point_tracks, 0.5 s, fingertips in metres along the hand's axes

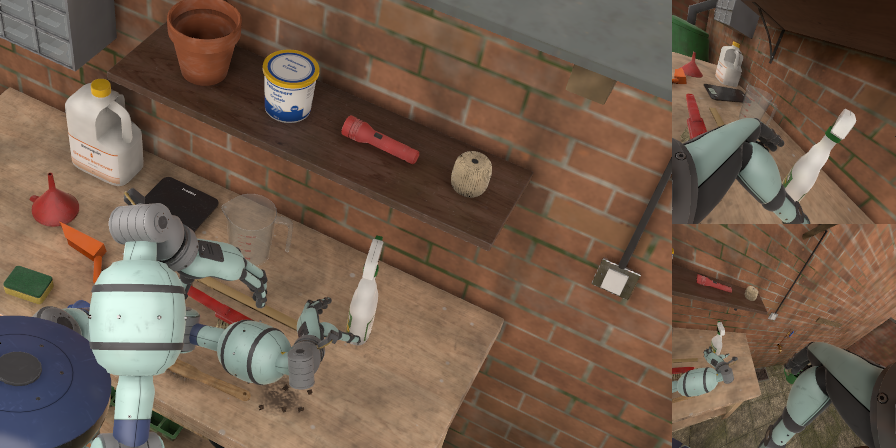R -176 105 1451, -10 67 73, 95 -15 27, 96, tips 15 -12 123, 21 106 124, 4 106 125, -13 107 122. L 9 207 2111, 66 2 75, 57 64 -52, 96, tips 15 10 124, 21 -103 125, 4 -104 125, -12 -104 122. Camera 1850, 10 -67 -73
0: (216.4, 240.3, 1.363)
1: (176.2, 300.7, 1.436)
2: (253.8, 287.5, 1.467)
3 thumb: (0.015, -0.012, 0.123)
4 index: (0.021, 0.106, 0.124)
5 middle: (0.004, 0.106, 0.125)
6 ring: (-0.013, 0.107, 0.122)
10: (300.7, 322.5, 2.021)
11: (354.6, 338.6, 2.081)
12: (323.8, 301.0, 2.141)
13 thumb: (0.015, 0.010, 0.124)
14 index: (0.021, -0.103, 0.125)
15 middle: (0.004, -0.104, 0.125)
16 ring: (-0.012, -0.104, 0.122)

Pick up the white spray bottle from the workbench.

0: (216.6, 240.2, 1.364)
1: (176.4, 300.6, 1.436)
2: (254.0, 287.4, 1.467)
10: (326.3, 321.9, 2.097)
11: (372.9, 326.1, 2.177)
12: (337.7, 298.5, 2.220)
13 thumb: (0.015, 0.005, 0.125)
14 index: (0.021, -0.098, 0.125)
15 middle: (0.004, -0.099, 0.125)
16 ring: (-0.012, -0.098, 0.122)
